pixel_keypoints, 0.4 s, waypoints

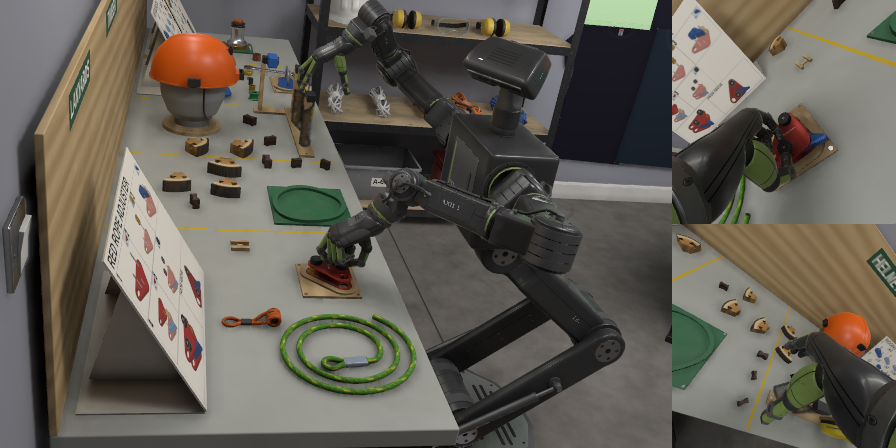R -30 -351 2018, -12 89 43, -99 -7 -13, 96, tips 15 -12 123, 21 106 124, 4 106 125, -13 107 122, -28 104 102. L 13 90 1584, -12 89 43, 99 7 14, 9, tips 18 -31 107, 18 -66 108, 6 -44 66, -10 -41 58, -21 -40 53. Base. Camera 1659, 12 -89 -44

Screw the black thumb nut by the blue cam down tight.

R493229500t500500500 L512486498508567495500562503t503479488i503520488m500499497r500499499l500499499 B500500500
